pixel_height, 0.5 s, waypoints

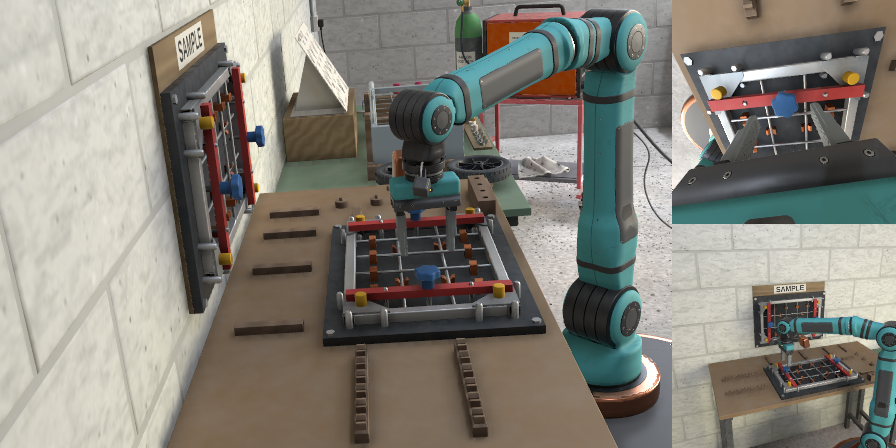R 112 531 1314, 0 100 0, -100 0 -9, 70. Camera 663, -3 34 94, 100 8 0

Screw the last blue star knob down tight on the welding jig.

R438189247500500500500
